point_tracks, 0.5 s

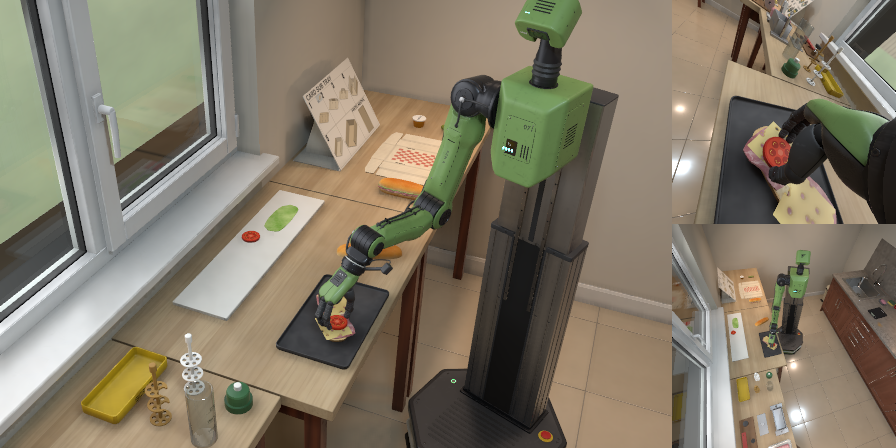R 1 247 1876, -2 84 55, -79 32 -52, 47, tips 15 13 124, 23 76 125, 7 75 125, -10 41 62. Base. Camera 1281, 2 -84 -55
0: (336.8, 281.7, 1.810)
1: (345.8, 313.5, 1.893)
2: (325.2, 323.5, 1.858)
3: (0.015, 0.013, 0.124)
4: (0.023, 0.076, 0.125)
5: (0.007, 0.075, 0.125)
6: (-0.010, 0.041, 0.062)
base: (0.000, 0.000, 0.000)

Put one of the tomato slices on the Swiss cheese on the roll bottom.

0: (336.7, 280.3, 1.807)
1: (346.5, 311.8, 1.892)
2: (324.3, 322.6, 1.854)
3: (0.015, 0.010, 0.124)
4: (0.023, 0.079, 0.125)
5: (0.007, 0.079, 0.125)
6: (-0.010, 0.041, 0.063)
